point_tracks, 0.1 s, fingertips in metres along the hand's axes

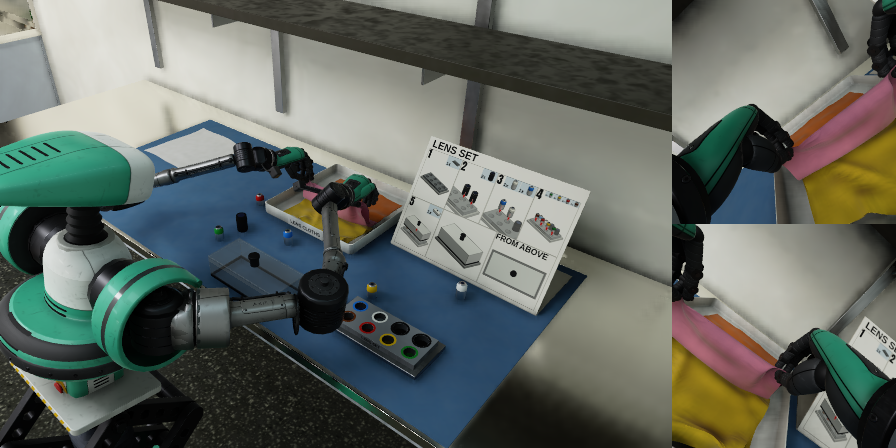R 62 -59 1553, 24 47 85, 45 -83 33, 0, tips 16 42 123, 21 56 125, 4 57 125, -12 50 122, -28 53 109. L -82 -134 1661, 40 56 72, -67 72 -18, 0, tips 15 -40 124, 21 -53 126, 4 -52 124, -13 -47 122, -28 -49 109. Base. Camera 906, 0 -83 -55
0: (348.4, 177.1, 1.450)
1: (356.5, 204.0, 1.549)
2: (359.7, 197.9, 1.556)
3 thumb: (0.016, 0.042, 0.123)
4 index: (0.021, 0.056, 0.125)
5 middle: (0.004, 0.057, 0.125)
6 ring: (-0.012, 0.050, 0.122)
7 little: (-0.028, 0.053, 0.109)
10: (287.3, 149.3, 1.574)
11: (304.3, 179.0, 1.659)
12: (309.0, 174.1, 1.663)
13 thumb: (0.015, -0.040, 0.124)
14 index: (0.021, -0.053, 0.126)
15 middle: (0.004, -0.052, 0.124)
16 ring: (-0.013, -0.047, 0.122)
17 little: (-0.028, -0.049, 0.109)
base: (0.000, 0.000, 0.000)

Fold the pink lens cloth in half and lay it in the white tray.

0: (345.8, 179.3, 1.446)
1: (354.0, 206.2, 1.545)
2: (357.3, 200.0, 1.552)
3 thumb: (0.017, 0.055, 0.118)
4 index: (0.020, 0.047, 0.122)
5 middle: (0.004, 0.052, 0.123)
6 ring: (-0.012, 0.051, 0.122)
10: (284.3, 150.8, 1.567)
11: (301.4, 180.6, 1.652)
12: (306.2, 175.7, 1.656)
13 thumb: (0.016, -0.055, 0.118)
14 index: (0.020, -0.042, 0.122)
15 middle: (0.004, -0.049, 0.123)
17 little: (-0.027, -0.050, 0.109)
